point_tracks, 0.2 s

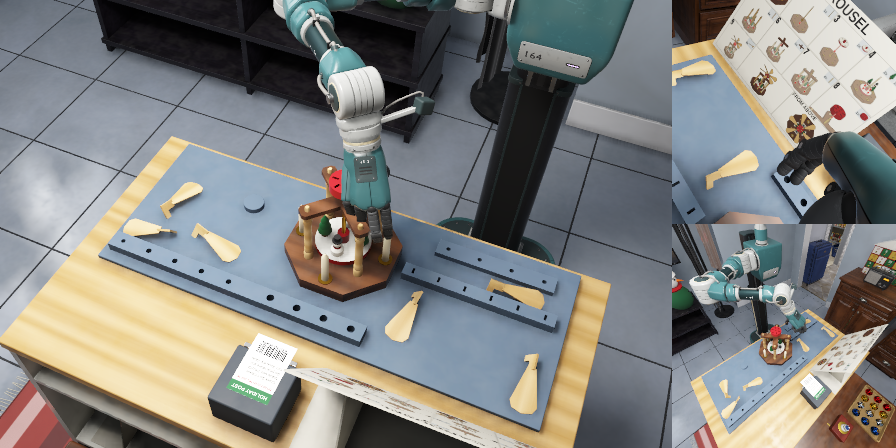R 76 -21 1192, 14 44 89, 4 89 -45, 70, tips 15 4 124, 24 90 126, 6 89 125, -10 41 66, -21 39 60. Base. Camera 1948, 1 -63 -78
0: (373.5, 174.9, 1.085)
1: (378.1, 187.1, 1.212)
2: (381.6, 234.4, 1.172)
3: (0.015, 0.004, 0.124)
4: (0.024, 0.090, 0.126)
5: (0.006, 0.089, 0.125)
6: (-0.010, 0.041, 0.066)
7: (-0.021, 0.039, 0.060)
base: (0.000, 0.000, 0.000)

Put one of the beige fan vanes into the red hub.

0: (393.5, 209.0, 1.090)
1: (381.7, 210.2, 1.218)
2: (398.6, 258.3, 1.188)
3: (0.015, 0.003, 0.124)
